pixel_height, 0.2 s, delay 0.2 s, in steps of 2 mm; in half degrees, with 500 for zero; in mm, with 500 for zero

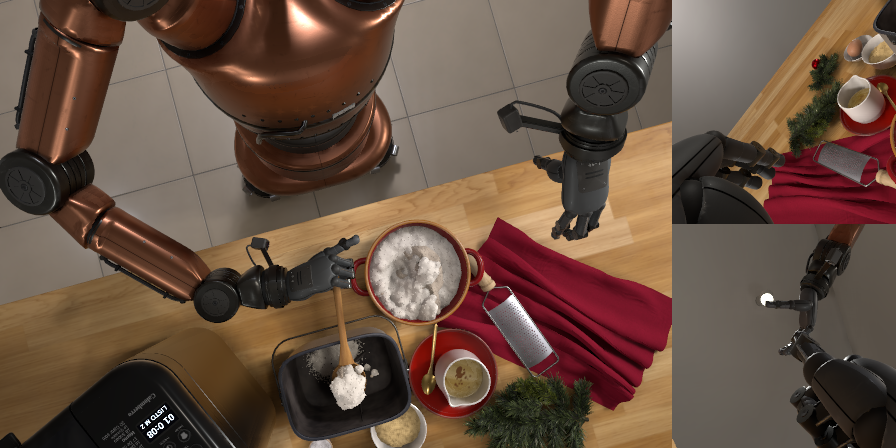R 36 812 -33, 84 54 -7, 53 -79 32, 0, tips 46 84 65, 19 39 47, 4 37 44, -10 35 39. L 278 677 69, 0 100 0, -26 0 96, 81, tips 13 10 103, 18 -89 104, 3 -89 105, -11 -90 102. Camera 1866, 0 100 5, 100 0 0

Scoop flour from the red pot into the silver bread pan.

R359277552535501471500t500500500i500501500m500501500r500501499 L549196595
